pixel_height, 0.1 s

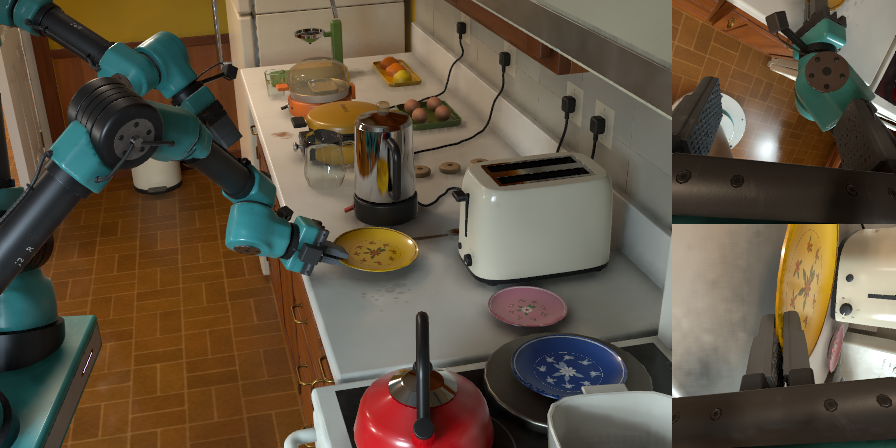R -35 780 1475, 83 47 30, 44 -88 15, 5. L -241 565 1550, 54 83 -13, 40 -39 -83, 94. Camera 819, -2 44 90, 100 5 0

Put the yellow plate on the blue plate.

R337247054500500499495 L222140254
